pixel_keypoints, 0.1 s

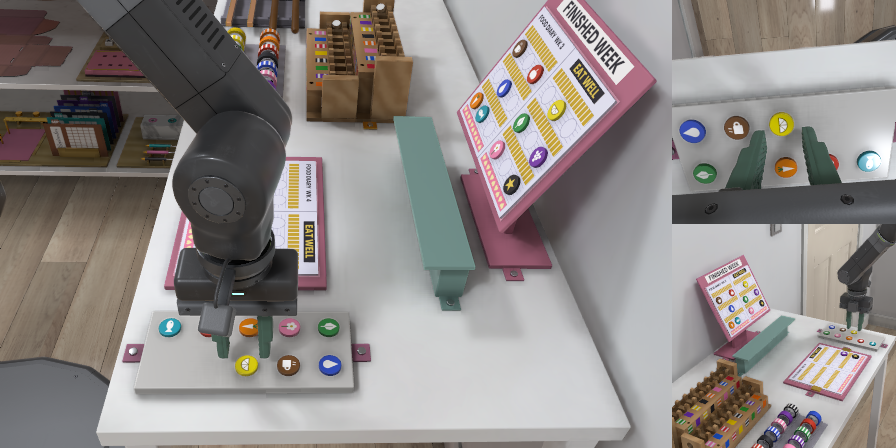R -97 127 640, -5 75 66, -100 -1 -6, 32. Camera 564, 5 -75 -66

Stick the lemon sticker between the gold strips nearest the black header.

R403569497434688497385688497
